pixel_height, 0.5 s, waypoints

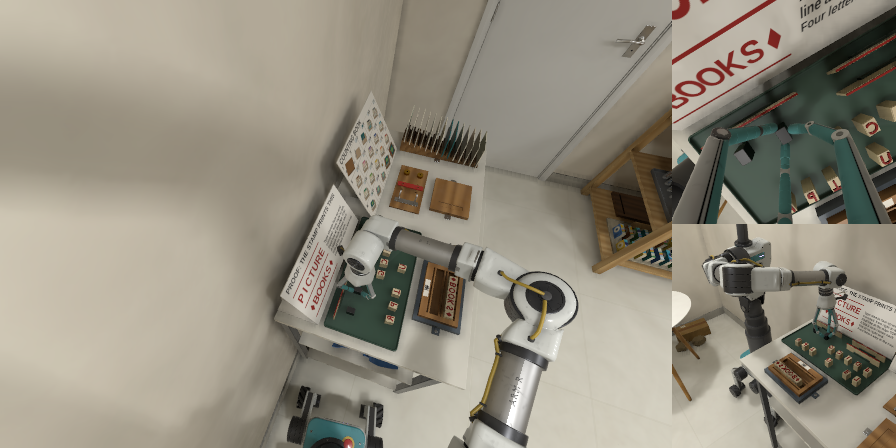R 68 905 334, 2 100 6, 98 -3 19, 22, tips 0 -18 201, 12 7 199, -17 12 201. Camera 936, 0 84 54, 100 0 0

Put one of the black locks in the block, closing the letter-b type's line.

R358285050500500500486t500502498i501500498m503494497
